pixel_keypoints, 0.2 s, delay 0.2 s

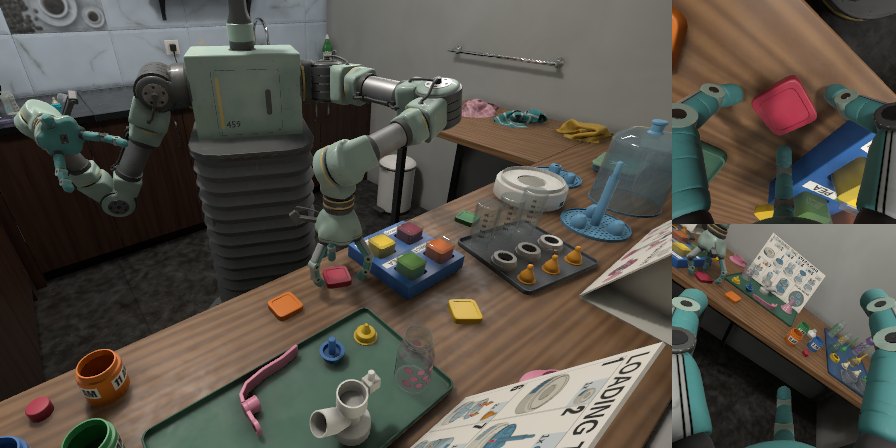R -525 -151 777, 76 40 -51, -64 34 -69, 142, tips 0 -82 147, 71 41 147, -71 41 147. L 3 97 798, -1 85 52, -25 -51 82, 84, tips 0 50 146, 43 -25 146, -43 -25 146. Base. Camera 528, 1 -85 -52

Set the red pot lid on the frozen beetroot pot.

R224365500287378500200403500 L501502508494552509507599504t500500500i500500500m500500500 B500500500
